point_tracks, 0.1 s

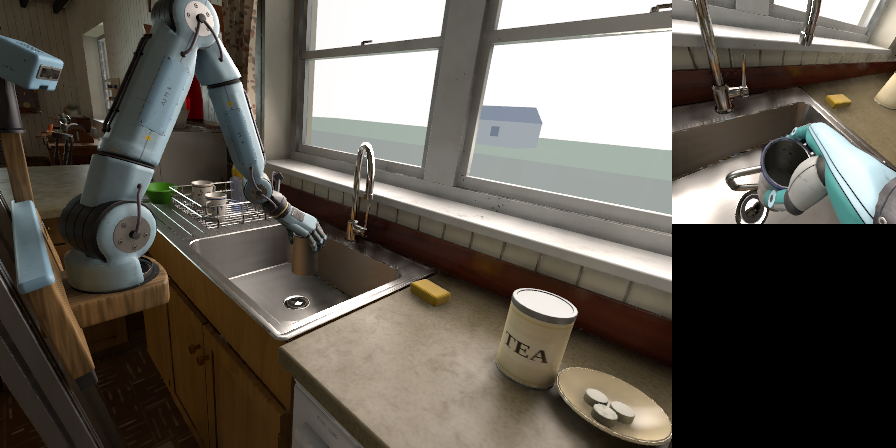R -92 53 1038, -1 72 70, 99 9 -8, 63, tips 15 9 124, 21 86 125, 4 87 125, -13 83 121, -28 82 110. Camera 616, 7 -95 -31
0: (302.2, 210.9, 0.955)
1: (291.0, 239.2, 1.042)
2: (318.0, 241.8, 1.035)
3: (0.015, 0.009, 0.124)
4: (0.021, 0.086, 0.125)
5: (0.004, 0.087, 0.125)
6: (-0.013, 0.083, 0.121)
7: (-0.028, 0.082, 0.110)

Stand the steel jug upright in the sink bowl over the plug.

0: (297.6, 230.6, 0.995)
1: (288.5, 256.3, 1.081)
2: (309.8, 258.2, 1.079)
3: (0.016, 0.042, 0.118)
4: (0.020, 0.068, 0.123)
5: (0.005, 0.076, 0.123)
6: (-0.012, 0.078, 0.122)
